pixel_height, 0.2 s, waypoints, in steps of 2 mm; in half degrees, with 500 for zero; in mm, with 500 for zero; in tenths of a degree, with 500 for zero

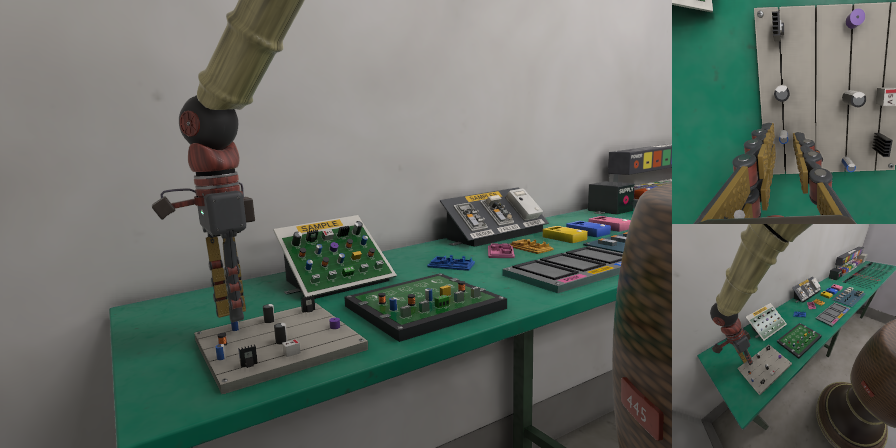R -179 258 687, 0 100 0, 45 0 -89, 21. Base. Camera 1111, -1 20 98, 100 7 0

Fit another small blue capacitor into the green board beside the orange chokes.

R233308424 B500500500
